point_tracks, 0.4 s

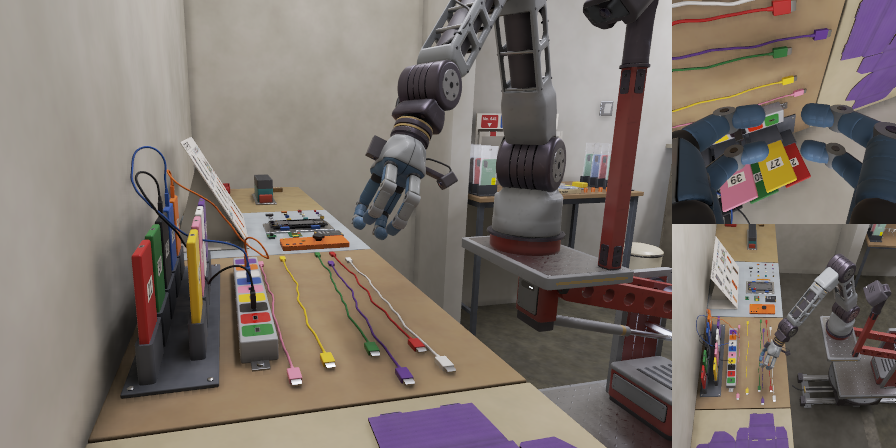R 54 12 677, -37 90 -25, 24 -16 -96, 28, tips 18 -22 131, 18 22 130, -18 22 130, -18 -22 131. Base. Camera 310, 0 -98 -21
0: (400.6, 159.0, 0.707)
1: (367.3, 233.7, 0.701)
2: (377.9, 228.8, 0.654)
3: (0.018, -0.022, 0.131)
4: (0.018, 0.022, 0.130)
5: (-0.018, 0.022, 0.130)
6: (-0.018, -0.022, 0.131)
base: (0.000, 0.000, 0.000)

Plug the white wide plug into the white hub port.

0: (417.0, 174.6, 0.663)
1: (386.7, 256.3, 0.670)
2: (416.9, 261.8, 0.641)
5: (-0.018, 0.023, 0.131)
6: (-0.018, -0.023, 0.131)
